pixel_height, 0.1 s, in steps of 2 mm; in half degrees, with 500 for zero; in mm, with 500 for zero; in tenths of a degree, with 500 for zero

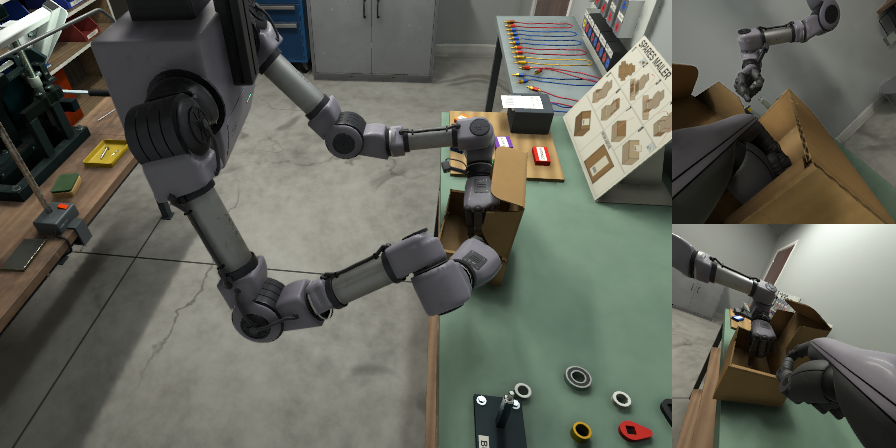R 221 720 641, 17 91 39, 64 -40 66, 0, tips 33 78 94, 26 110 121, 5 40 64, -11 38 59, -27 37 54. L 286 804 828, 7 92 -38, 24 35 90, 0, tips 21 -44 80, 20 -47 125, 5 -44 74, -11 -40 66, -27 -38 60. Base. Camera 1660, -4 67 74, 100 5 0

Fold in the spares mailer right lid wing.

R466270470t500500500i500500500m500500500r500500500l500500500 L473237424501500500500t500500500i500503499m500500500r500500500l500500500
